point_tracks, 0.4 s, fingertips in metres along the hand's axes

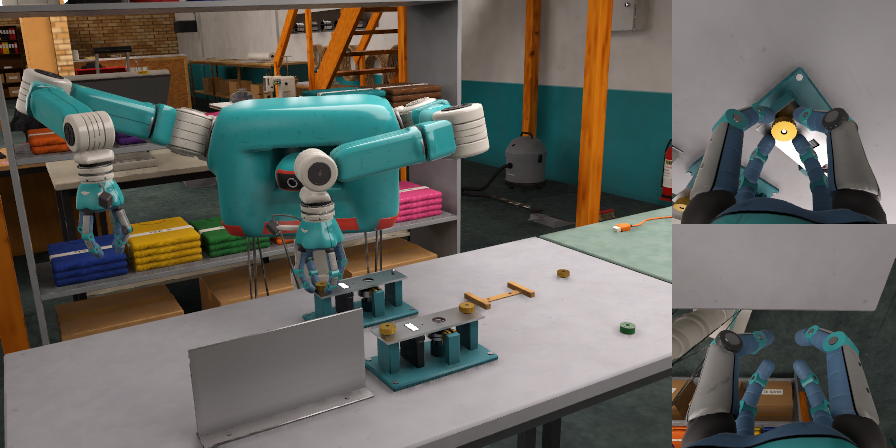R -422 43 1216, 6 96 27, -95 -3 31, 34, tips 0 -24 123, 24 0 123, 0 24 123, -24 0 123. L -26 110 1210, 5 96 28, -51 -22 83, 31, tips 0 22 124, 21 0 123, 0 -23 123, -22 0 123. Camera 522, -5 -96 -28
0: (96.5, 182.6, 1.183)
1: (118.9, 246.7, 1.207)
2: (94.2, 245.4, 1.224)
3 thumb: (0.000, -0.024, 0.123)
4 index: (0.024, 0.000, 0.123)
5 middle: (0.000, 0.024, 0.123)
6 ring: (-0.024, 0.000, 0.123)
10: (317.3, 220.1, 1.176)
11: (314.0, 278.6, 1.231)
12: (327.9, 286.9, 1.189)
13 thumb: (0.000, 0.022, 0.124)
14 index: (0.021, 0.000, 0.123)
15 middle: (0.000, -0.023, 0.123)
16 ring: (-0.022, 0.000, 0.123)

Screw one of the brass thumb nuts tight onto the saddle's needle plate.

0: (96.5, 182.8, 1.183)
1: (118.9, 246.9, 1.208)
2: (94.3, 245.5, 1.225)
4 index: (0.025, 0.000, 0.123)
10: (317.3, 219.8, 1.176)
11: (307.2, 282.3, 1.213)
12: (334.5, 282.3, 1.207)
13 thumb: (0.000, 0.023, 0.124)
14 index: (0.022, 0.000, 0.123)
